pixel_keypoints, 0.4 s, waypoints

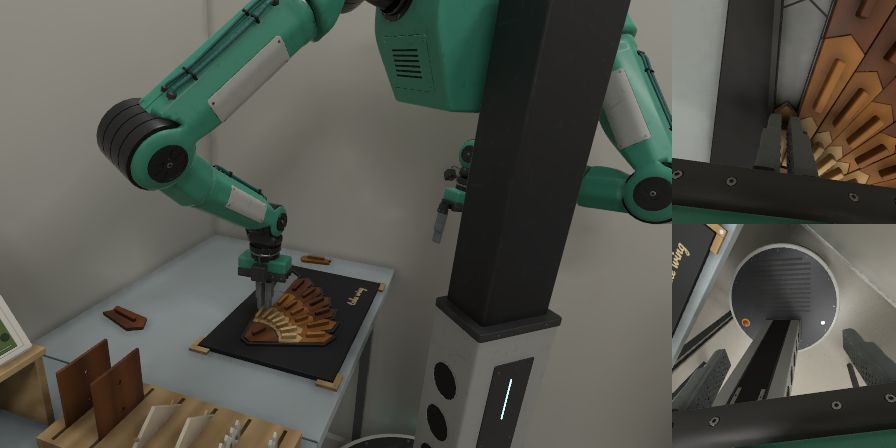R 295 35 1073, -20 95 26, 85 4 52, 110. L -165 184 999, -7 94 34, 97 14 -18, 7. Base. Camera 561, 7 -94 -34

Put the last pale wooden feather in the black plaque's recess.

R630450500 L429541497437614496420610499 B500500500
